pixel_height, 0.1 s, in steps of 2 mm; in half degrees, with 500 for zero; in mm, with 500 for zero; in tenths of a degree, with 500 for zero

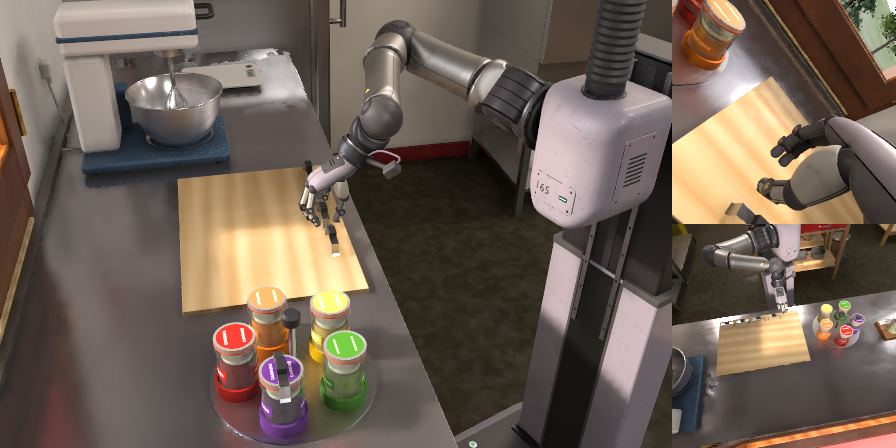R -19 679 1063, 0 100 0, -98 0 -20, 23, tips 13 22 105, 20 57 105, 5 57 105, -8 34 55. Base. Camera 1658, 0 55 84, 100 0 0

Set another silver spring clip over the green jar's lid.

R330210481501500500499t500500500i500500500m500500500r500500500 B500500500
